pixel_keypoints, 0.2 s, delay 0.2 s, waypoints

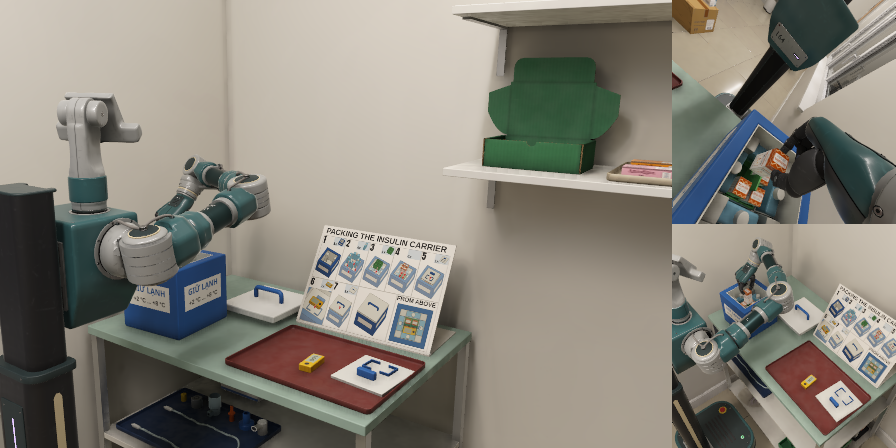R -448 58 1684, -11 95 29, -50 20 -84, 15, tips 15 26 124, 15 66 125, 6 45 64, -10 42 58, -21 41 52. Base. Camera 677, 2 -98 -22

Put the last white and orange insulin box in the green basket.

R341492507343551502338553510t501507499i501492498m500500500r500500500l501499501 B500500500
